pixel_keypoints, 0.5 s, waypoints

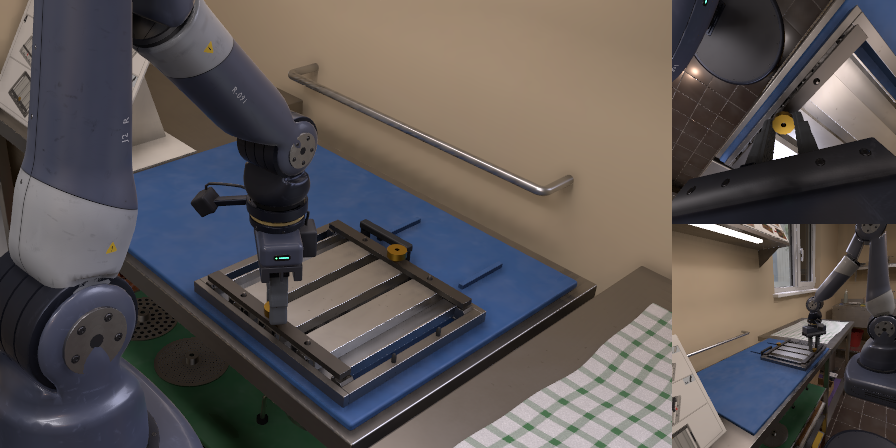R -72 99 1047, -4 85 52, -16 -52 84, 27. Base. Camera 694, 5 -86 -51

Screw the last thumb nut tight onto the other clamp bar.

R440495499425627510451615488 B500500500
